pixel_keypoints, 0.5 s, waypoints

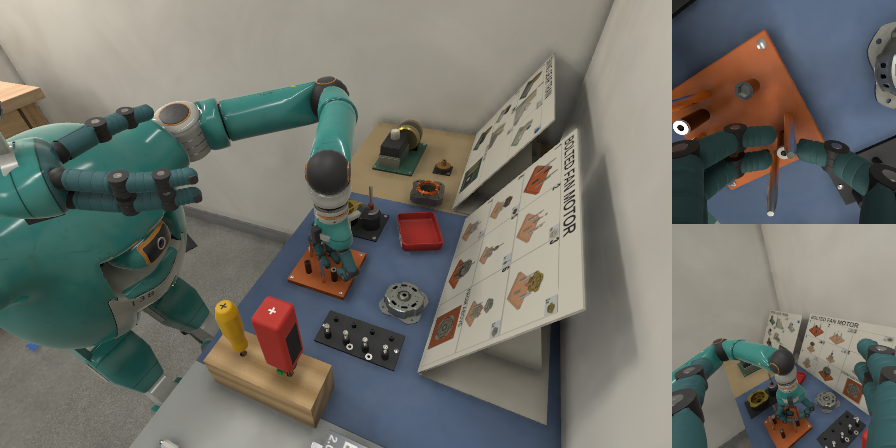R -185 -80 374, 82 -35 46, 56 63 -53, 126, tips 0 -75 146, 12 74 147, -12 74 147. L 1 92 729, 6 75 66, 55 53 -65, 17, tips 0 18 130, 12 -14 130, -12 -17 131. Base. Camera 1387, -6 -75 -66

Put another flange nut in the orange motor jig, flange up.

R184434500305336500347445500 L495483460504559467495545462t500500500i500498500m500501500 B500501500
